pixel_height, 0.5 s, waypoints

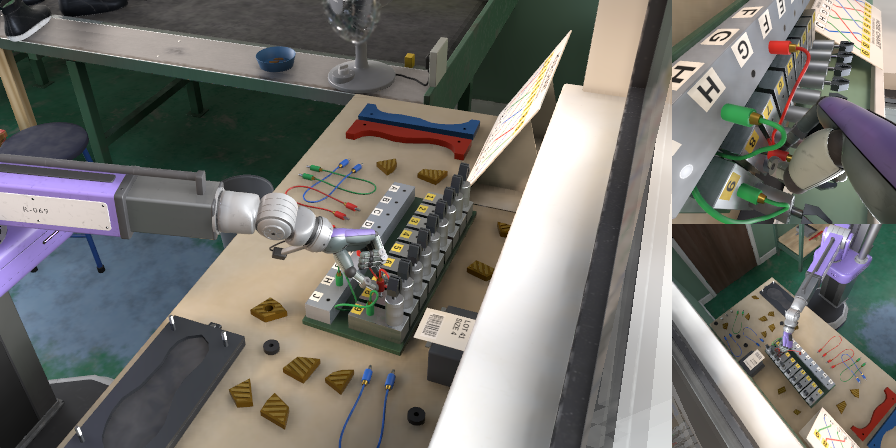R 39 882 964, 54 66 -52, 65 5 76, 0, tips 18 37 121, 16 61 122, 7 33 73, -8 29 66, -17 31 59. Base. Camera 962, -3 61 79, 100 4 0

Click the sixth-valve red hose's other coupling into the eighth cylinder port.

R377284074500500500500t500508497i501494498m500500500r500500499l501500500 B500500500
